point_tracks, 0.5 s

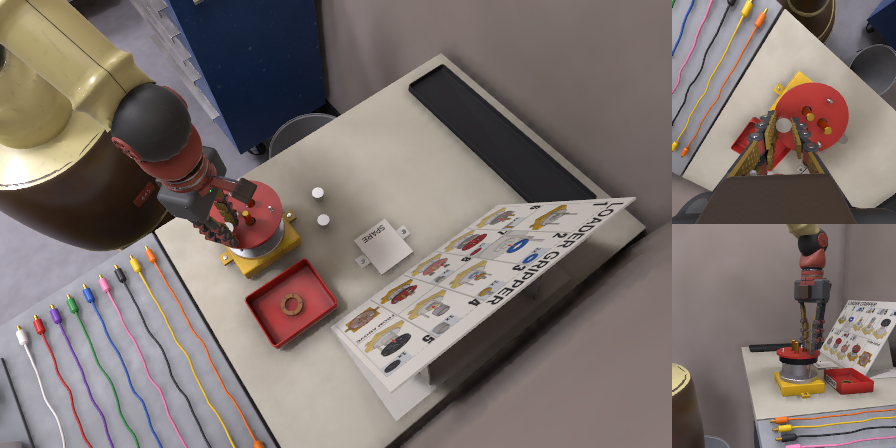R -185 6 703, 6 42 91, 25 -89 39, 23. Base. Camera 784, -5 -41 -91
0: (200.7, 192.4, 0.594)
1: (220.9, 238.2, 0.695)
2: (229.9, 215.6, 0.711)
base: (0.000, 0.000, 0.000)

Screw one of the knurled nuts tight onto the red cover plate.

0: (201.3, 193.2, 0.596)
1: (220.2, 242.9, 0.693)
2: (231.2, 212.3, 0.716)
